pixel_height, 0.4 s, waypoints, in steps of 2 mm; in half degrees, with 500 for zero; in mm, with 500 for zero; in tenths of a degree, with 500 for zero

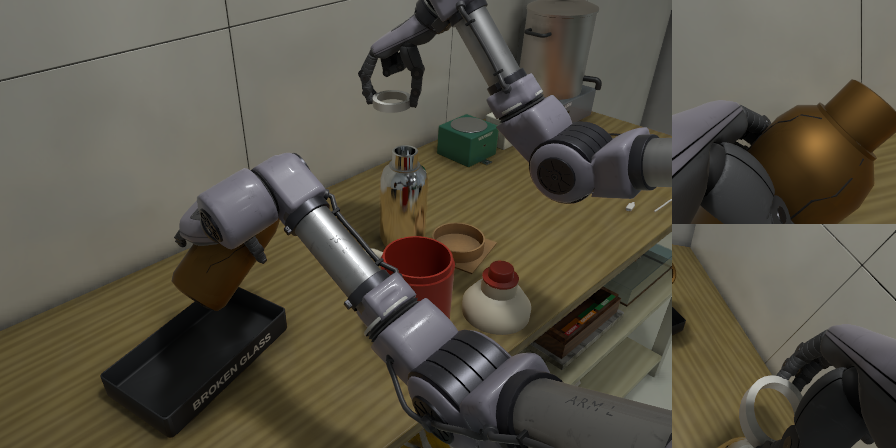R 82 370 938, 0 100 0, -92 0 39, 57, tips 15 11 125, 24 83 126, 5 82 125, -12 42 56, -28 40 51. L -173 500 715, 14 90 42, 77 17 -62, 86, tips 15 4 125, 25 -97 125, 5 -97 126, -15 -97 122, -40 -103 102. Base. Camera 1484, -2 56 83, 100 4 0

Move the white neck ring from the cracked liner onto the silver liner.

R405114532500500500485t505547486i498475496m500476493r500499501l500500500 L209263478481488528485t503462501i502522502m499514500r498507501l499500500 B500500500
